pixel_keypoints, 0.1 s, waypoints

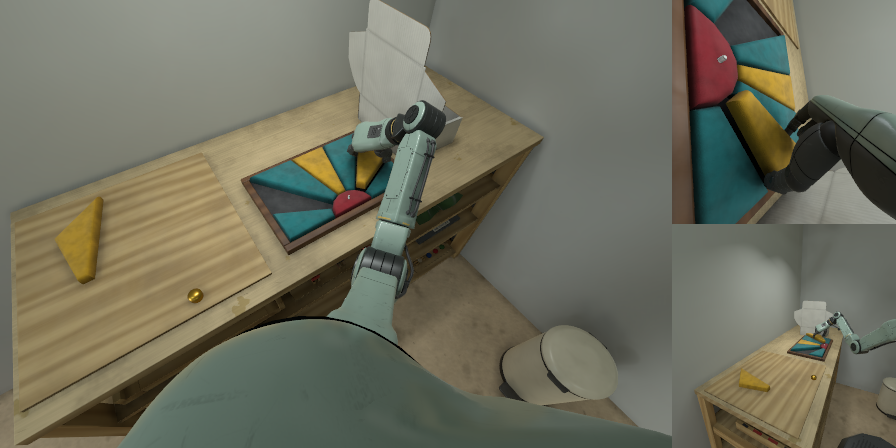R 100 -204 874, 14 11 98, -96 -23 17, 49, tips 20 9 149, 20 100 150, 8 54 75, -13 51 67. Base. Camera 656, 0 -58 -82

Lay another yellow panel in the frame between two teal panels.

R531374503541400504523396501t501507500i500494500m500499501r500499501 B501500500
